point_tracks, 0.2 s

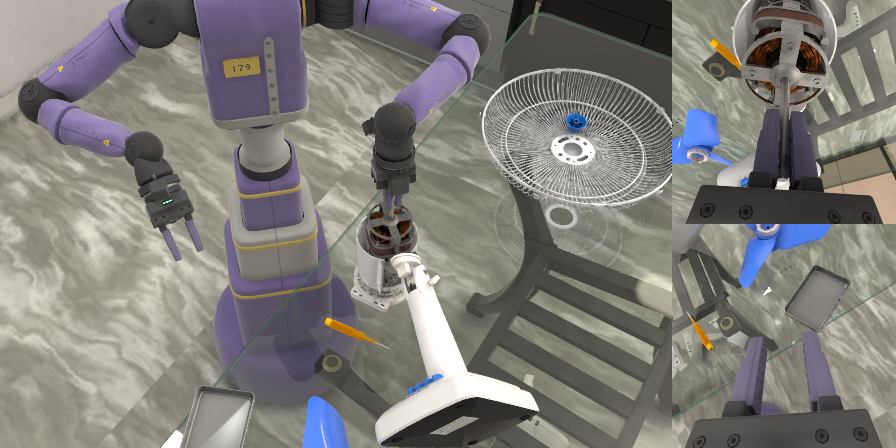R -246 42 1205, 40 92 1, -87 39 -30, 28. L 100 -42 1287, 4 67 74, 97 -20 13, 7. Camera 1259, -1 -62 -78
0: (156.9, 181.7, 1.204)
1: (199.6, 242.4, 1.212)
2: (172.8, 253.8, 1.198)
10: (393.1, 148.7, 1.198)
11: (399.0, 198.0, 1.289)
12: (384.2, 201.0, 1.285)

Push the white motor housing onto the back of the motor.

0: (156.8, 181.7, 1.204)
1: (199.5, 242.5, 1.212)
2: (172.6, 253.9, 1.198)
10: (392.1, 149.1, 1.210)
11: (396.0, 199.4, 1.298)
12: (385.0, 201.6, 1.295)
